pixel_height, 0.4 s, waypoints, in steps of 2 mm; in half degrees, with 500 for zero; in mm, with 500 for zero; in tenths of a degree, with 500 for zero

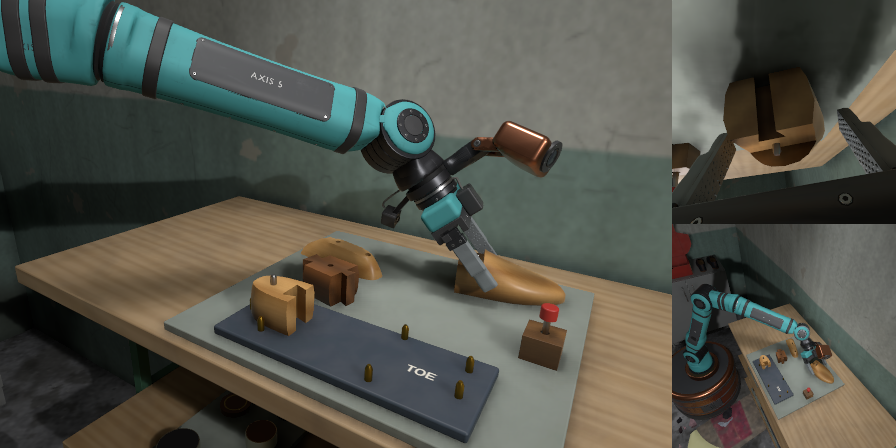R 223 268 600, 61 77 -20, 31 0 95, 94. Base. Camera 1156, 1 33 94, 100 -3 0

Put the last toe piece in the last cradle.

R489271440500500500500 B500500500
